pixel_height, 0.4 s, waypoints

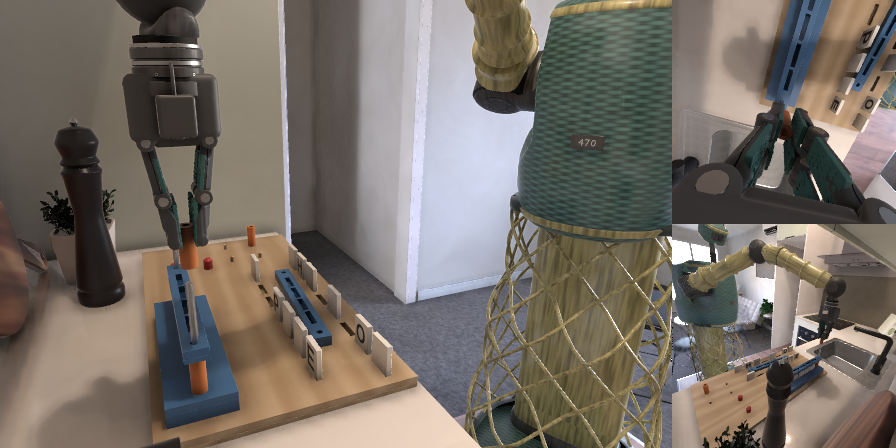R -155 141 452, 0 100 1, 92 0 39, 12. Base. Camera 381, 0 30 95, 100 0 0

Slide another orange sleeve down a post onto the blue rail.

R182229234499500500488 B500500500
